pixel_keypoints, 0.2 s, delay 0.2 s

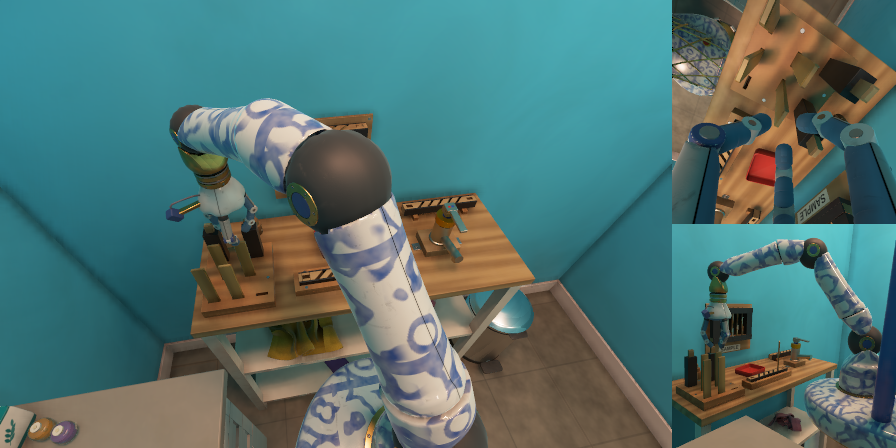R -220 17 682, 1 67 75, -18 -73 66, 29, tips 0 -22 147, 19 11 146, -20 11 146. Base. Camera 708, 0 -67 -74

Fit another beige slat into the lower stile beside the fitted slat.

R382450500398522503398500497t500500499i500500500m500500500 B500500500
